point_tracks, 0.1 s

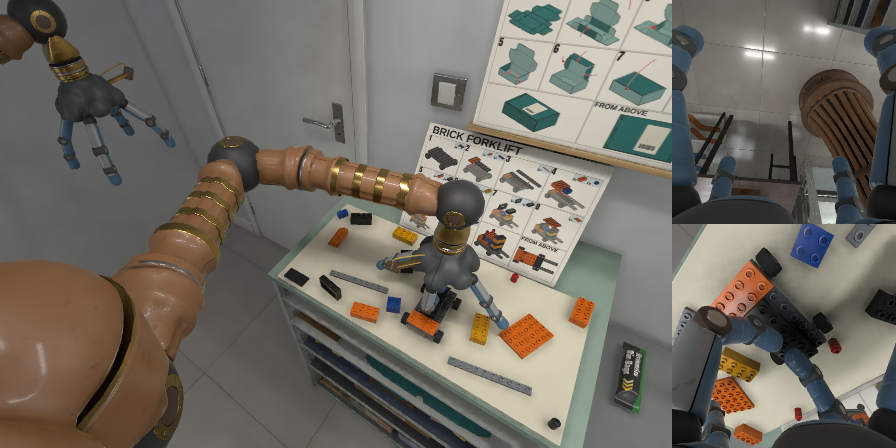R 228 162 766, 9 69 72, 57 -63 53, 11, tips 0 -16 162, 144 0 159, 0 15 162, -141 0 162. L -511 -173 811, 9 70 71, 95 -26 14, 195, tips 0 110 179, 110 0 179, 0 -110 179, -110 0 179. Base. Camera 748, -9 -69 -71
0: (443.3, 262.5, 0.680)
1: (433.0, 299.8, 0.758)
2: (438.6, 289.7, 0.774)
3: (0.000, -0.016, 0.162)
4: (0.144, 0.000, 0.159)
5: (0.000, 0.015, 0.162)
6: (-0.141, 0.000, 0.162)
10: (91.4, 103.2, 0.725)
11: (167.6, 140.5, 0.826)
12: (73.6, 161.5, 0.796)
13: (0.000, 0.110, 0.179)
14: (0.110, 0.000, 0.179)
15: (0.000, -0.110, 0.179)
16: (-0.110, 0.000, 0.179)
base: (0.000, 0.000, 0.000)

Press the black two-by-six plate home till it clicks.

0: (443.4, 263.8, 0.681)
1: (432.8, 301.1, 0.759)
2: (438.8, 290.9, 0.775)
4: (0.146, 0.000, 0.157)
5: (0.000, 0.016, 0.163)
6: (-0.146, 0.000, 0.158)
10: (91.4, 103.2, 0.725)
11: (167.5, 140.5, 0.826)
12: (73.5, 161.5, 0.795)
